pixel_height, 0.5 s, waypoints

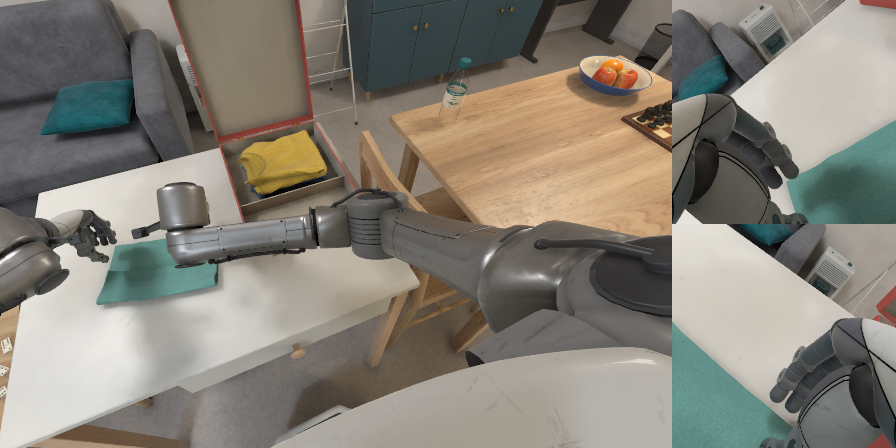R -331 640 451, -5 100 -2, -39 0 92, 31, tips 15 27 134, 24 74 136, 7 74 135, -11 74 132. L -510 617 388, 5 100 1, 24 0 -97, 30, tips 15 -28 134, 25 -73 135, 6 -74 135, -11 -74 131. Base. Head -24 53. Camera 682, 0 80 60, 100 0 0

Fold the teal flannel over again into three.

R197231042500507500501t500500500m500501500r500500500 L111241062501509500499t500500500i500499500 B500500500
